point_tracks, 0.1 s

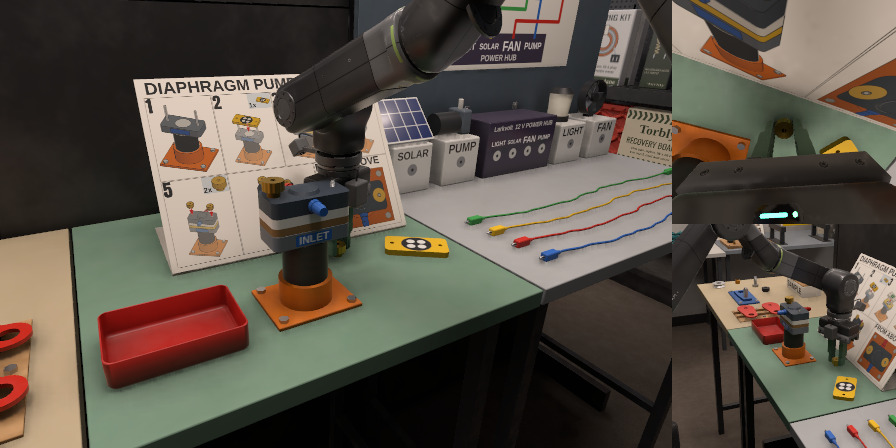R 2 34 728, -1 92 40, 62 -31 73, 25. Camera 340, 1 -92 -40
0: (337.3, 172.3, 0.680)
1: (327.4, 248.7, 0.711)
2: (344.7, 239.1, 0.744)

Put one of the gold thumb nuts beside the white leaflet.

0: (337.4, 172.4, 0.680)
1: (324.1, 250.8, 0.705)
2: (347.8, 237.6, 0.750)
